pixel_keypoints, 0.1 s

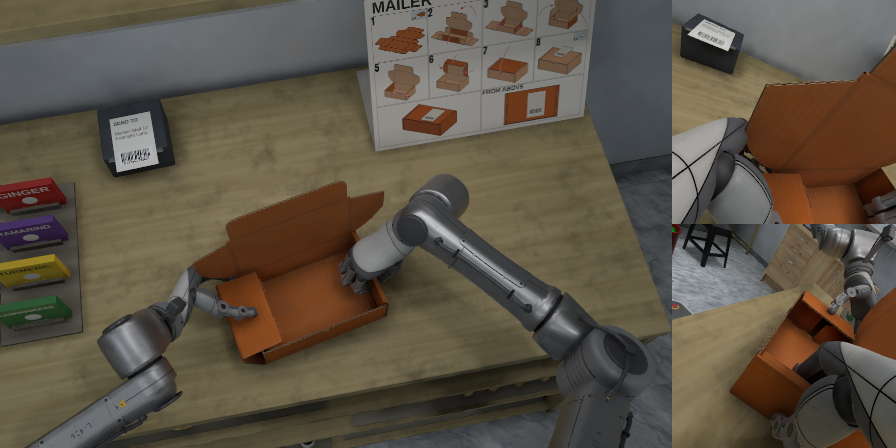R 68 101 1351, 0 40 92, -93 35 -15, 5, tips 18 48 131, 23 68 133, 6 70 133, -11 74 130. L -155 110 1290, 85 11 52, 30 71 -63, 72, tips 11 -7 134, 25 -95 135, 6 -95 135, -12 -95 131. Base. Camera 1298, 0 -41 -91

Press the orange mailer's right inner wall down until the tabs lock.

R538547499541580499530587499t501521489i500491498m500498499r500497500 L342591503414623508404571499t501491500i500500500m500500500r500503501 B500500500
